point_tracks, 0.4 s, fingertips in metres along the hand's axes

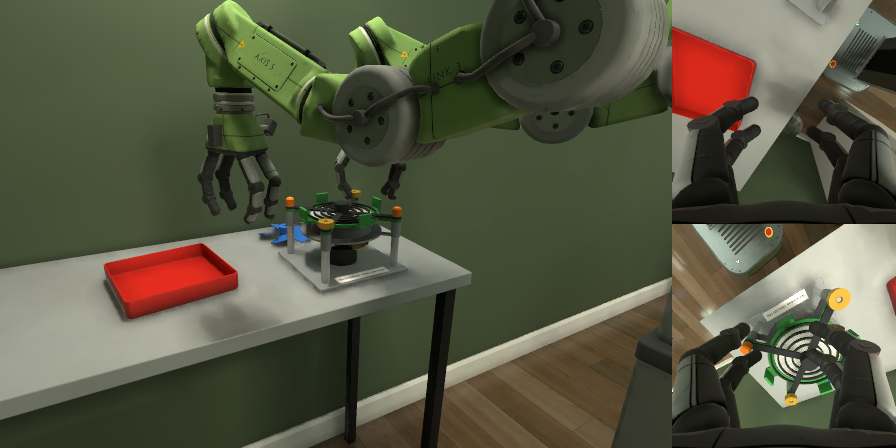R 59 -65 810, -2 95 32, -100 -1 -2, 65, tips 18 -45 147, 18 36 147, -18 36 147, -18 -36 147. L -154 -25 683, -2 95 32, 84 19 -51, 66, tips 18 45 147, 18 -37 147, -18 -37 147, -18 36 147. Base. Camera 1205, 2 -95 -32
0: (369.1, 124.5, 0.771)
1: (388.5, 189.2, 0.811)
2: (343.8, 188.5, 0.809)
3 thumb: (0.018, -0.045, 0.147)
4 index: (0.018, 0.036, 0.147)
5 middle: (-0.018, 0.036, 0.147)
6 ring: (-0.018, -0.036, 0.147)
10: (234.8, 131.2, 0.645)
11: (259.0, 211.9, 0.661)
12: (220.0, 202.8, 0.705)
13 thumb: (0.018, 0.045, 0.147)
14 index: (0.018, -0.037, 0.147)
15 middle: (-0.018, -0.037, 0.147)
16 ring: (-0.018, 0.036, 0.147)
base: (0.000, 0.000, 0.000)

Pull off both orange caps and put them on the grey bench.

0: (379.1, 124.3, 0.783)
1: (390.8, 188.9, 0.815)
2: (361.0, 186.6, 0.828)
3 thumb: (0.018, -0.028, 0.147)
4 index: (0.018, 0.024, 0.147)
5 middle: (-0.018, 0.024, 0.147)
6 ring: (-0.018, -0.024, 0.147)
10: (248.5, 127.2, 0.697)
11: (256.3, 202.2, 0.711)
12: (247.6, 193.8, 0.760)
13 thumb: (0.018, 0.028, 0.147)
14 index: (0.018, -0.025, 0.147)
15 middle: (-0.018, -0.025, 0.147)
16 ring: (-0.018, 0.024, 0.147)
